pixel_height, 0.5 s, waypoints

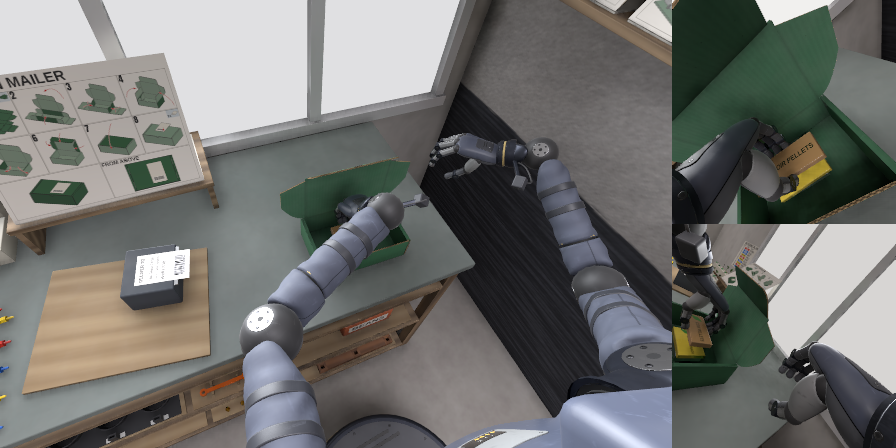R 319 633 655, -46 87 20, -80 -50 34, 41, tips 15 19 125, 21 74 126, 4 75 126, -13 76 122, -27 77 109. L 107 722 523, 0 100 0, 37 0 -93, 38, tips 15 -20 124, 21 -73 125, 4 -73 125, -12 -73 121, -27 -69 109. Base. Camera 810, 6 81 59, 100 -7 0

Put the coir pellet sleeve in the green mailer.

R441167178500500500501t500501500i500499500m500500500r500499500l500500500 L355233052500501500485t500488498i500506498m500504499r500501500l500500500 B500500500
